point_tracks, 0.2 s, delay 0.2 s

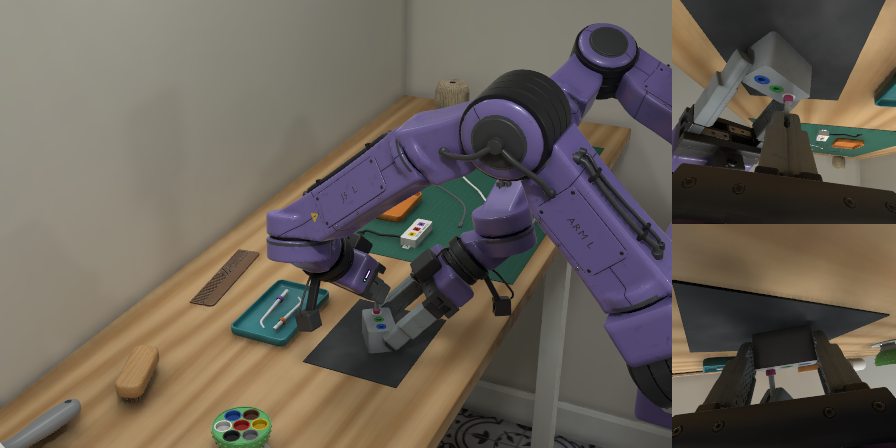R 77 141 1367, -73 65 22, 14 45 -88, 59. L 56 93 1359, 49 38 78, -74 -29 60, 4. Camera 776, -2 -89 -46
0: (454.2, 268.4, 1.340)
1: (384.7, 308.6, 1.402)
2: (395.1, 339.1, 1.332)
10: (333.1, 259.3, 1.265)
11: (368.8, 286.9, 1.366)
12: (381.9, 292.6, 1.352)

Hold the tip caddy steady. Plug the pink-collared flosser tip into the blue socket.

0: (453.7, 271.5, 1.343)
1: (385.2, 313.4, 1.400)
2: (394.3, 340.2, 1.339)
10: (332.6, 245.0, 1.255)
11: (369.8, 274.2, 1.355)
12: (380.9, 278.9, 1.343)
